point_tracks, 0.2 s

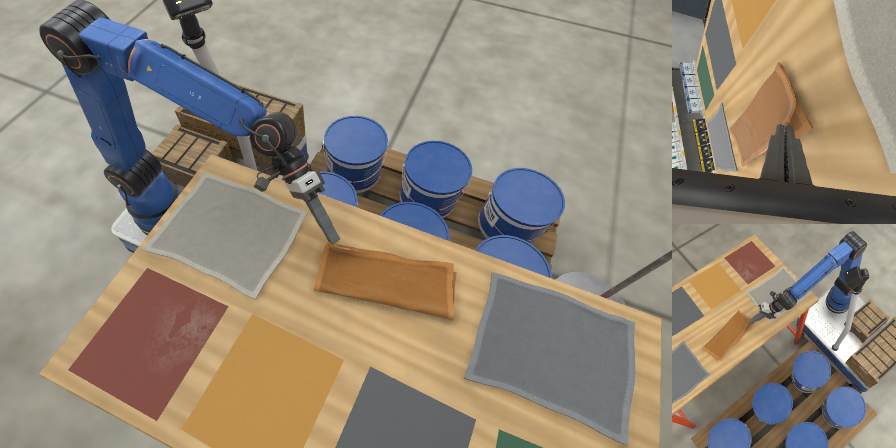R -8 31 951, 47 84 27, -34 -12 93, 2. Camera 1711, 1 -52 -86
0: (307.1, 192.8, 0.918)
1: (333.3, 236.8, 0.941)
2: (330.3, 235.5, 0.961)

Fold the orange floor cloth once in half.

0: (306.8, 194.9, 0.937)
1: (332.3, 238.0, 0.961)
2: (329.6, 236.8, 0.979)
